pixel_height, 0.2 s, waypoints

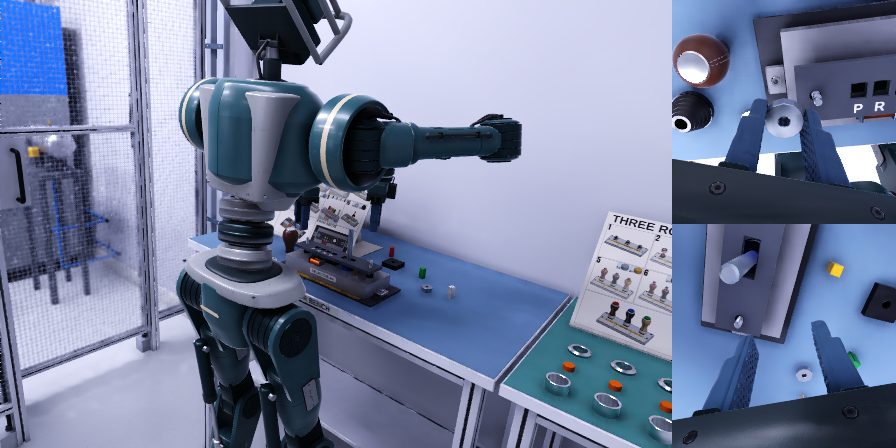R 132 371 1190, -1 100 0, 21 0 98, 45. L -67 419 1295, 0 100 0, 51 0 -86, 28. Base. Camera 540, 2 30 95, 100 -8 0

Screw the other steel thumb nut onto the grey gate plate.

R387235141500482500500 L304225122499491499472
